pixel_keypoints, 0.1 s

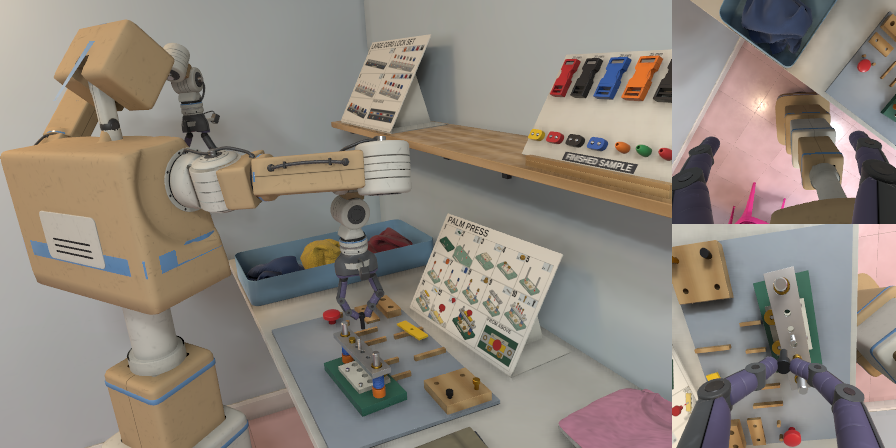R 56 195 1167, 12 94 31, -98 16 -12, 10, tips 0 -14 146, 0 13 146. L -375 -161 1482, 10 95 30, 83 9 -55, 126, tips 0 75 146, 0 -74 147. Base. Camera 1497, -10 -95 -30

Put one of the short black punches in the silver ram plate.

R513567508522640507513643508t500510495i500484493 L359350500 B500500500
